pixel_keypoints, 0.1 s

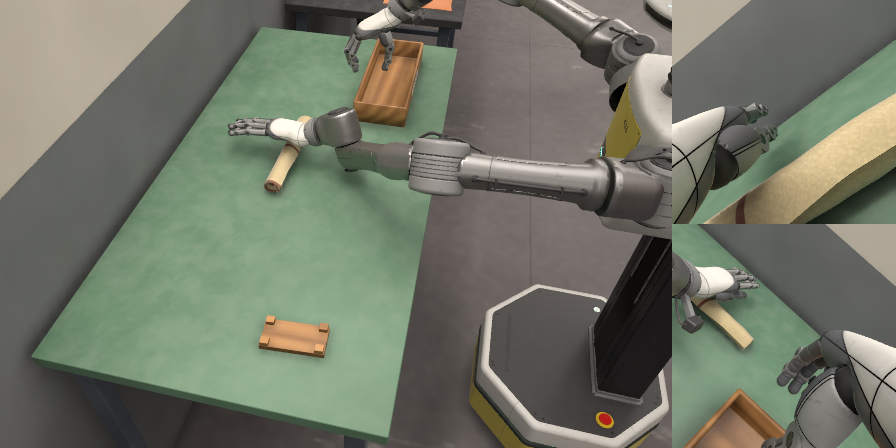R 88 -404 1462, 0 71 71, -100 -4 4, 58, tips 13 14 134, 25 88 135, 7 88 135, -12 88 131. L -166 -180 1446, -45 53 72, 85 50 17, 40, tips 30 -104 101, 29 -155 105, 5 -165 110, -19 -156 105. Base. Camera 894, 0 -70 -71

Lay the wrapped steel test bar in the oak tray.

R524202495539271494506268495t500497500i500502500m500502500r500502500 L449339470448399473424382477t500500500m500500500r499500500 B500500500
